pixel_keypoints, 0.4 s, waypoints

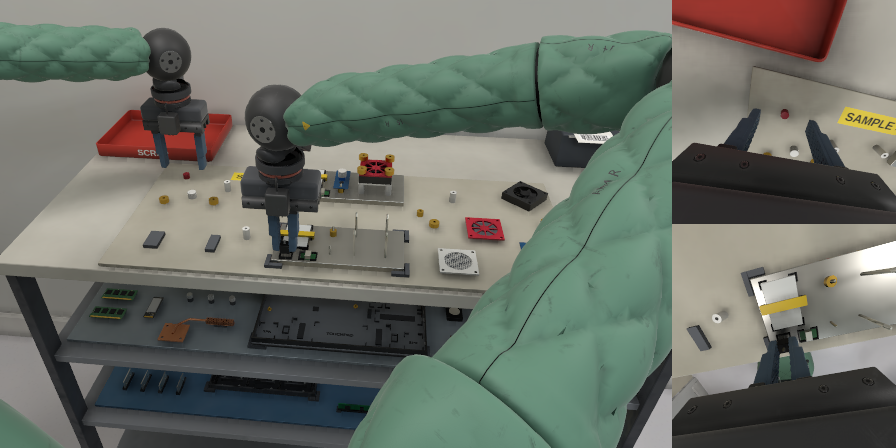R -80 28 868, -1 82 57, 100 6 -8, 15. L -297 -122 1079, -1 82 57, 100 6 -8, 64. Camera 569, 1 -82 -58

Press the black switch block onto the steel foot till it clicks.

R446429502440527501457529502 L338318500359406501337404498
